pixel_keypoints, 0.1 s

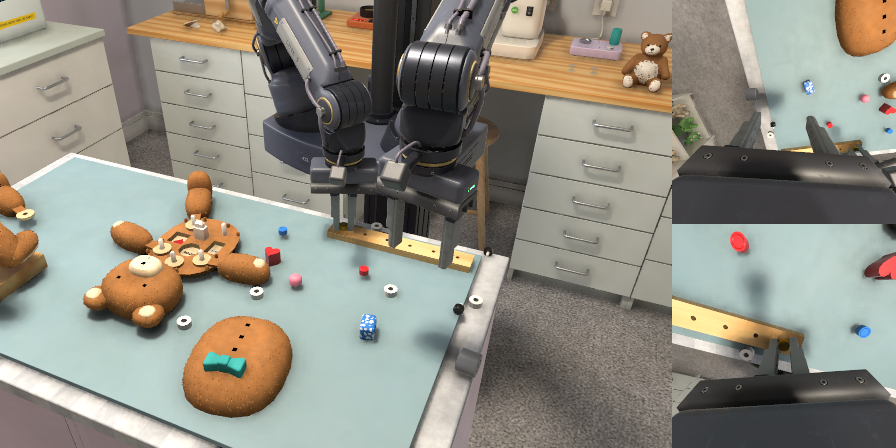R 14 -3 1050, 0 83 56, -100 -1 2, 14. L 107 29 745, 0 83 56, -79 -34 51, 63. Base. Camera 625, 0 -83 -56

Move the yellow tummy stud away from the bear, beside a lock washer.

R507410501512498501501498501 L591408500 B500500500
